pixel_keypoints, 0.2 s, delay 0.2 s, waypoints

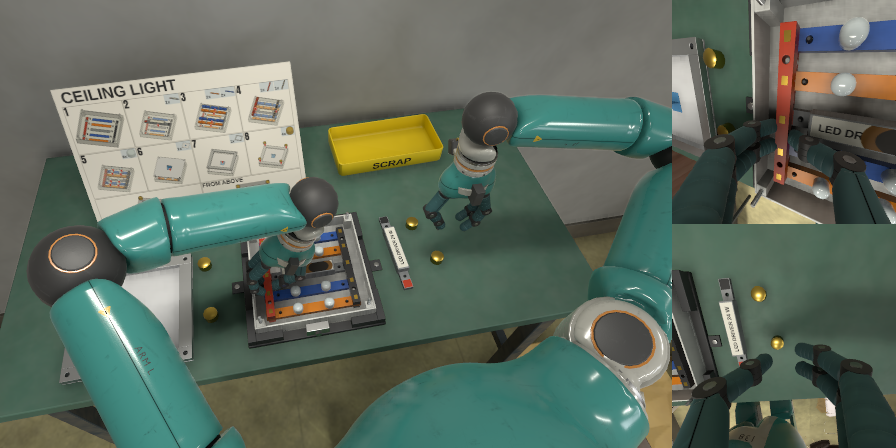R 209 -5 785, 0 59 81, 98 -15 11, 24, tips 0 -21 145, 12 20 146, -12 20 147. L -120 109 790, -37 60 71, 91 7 42, 8, tips 0 11 144, 12 -14 147, -12 -14 146. Base. Camera 738, 1 -59 -81

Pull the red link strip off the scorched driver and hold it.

R630426500604496500624491500t500500501m500501500 L452526483438583483427582488t500473484i500526487m500525488 B500500500
